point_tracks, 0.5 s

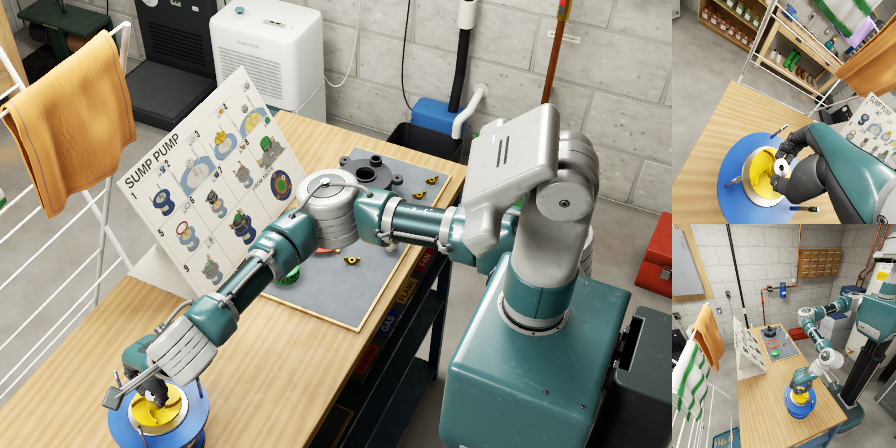R -284 262 1235, 1 71 70, -69 -50 52, 20, tips 16 29 124, 24 63 125, 6 64 125, -10 43 56, -22 42 51. Base. Camera 1194, -1 -72 -70
0: (137.9, 344.9, 1.151)
1: (159.6, 399.8, 1.224)
2: (144.8, 384.0, 1.245)
3: (0.016, 0.029, 0.124)
4: (0.024, 0.063, 0.125)
5: (0.006, 0.064, 0.125)
6: (-0.010, 0.043, 0.056)
7: (-0.022, 0.042, 0.051)
base: (0.000, 0.000, 0.000)

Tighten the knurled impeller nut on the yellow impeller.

0: (137.4, 345.9, 1.148)
1: (159.3, 403.1, 1.219)
2: (145.6, 381.9, 1.246)
3: (0.016, 0.025, 0.124)
4: (0.024, 0.068, 0.125)
5: (0.006, 0.068, 0.125)
6: (-0.010, 0.042, 0.056)
7: (-0.022, 0.041, 0.052)
